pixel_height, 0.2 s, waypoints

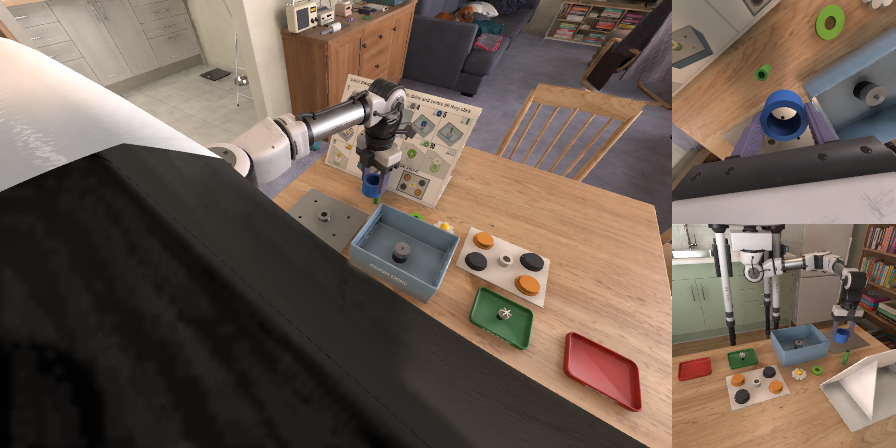R 102 460 520, 1 100 -1, 59 -1 -81, 55. Base. Camera 589, 0 78 63, 100 0 0

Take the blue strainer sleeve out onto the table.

R364175112501504501490
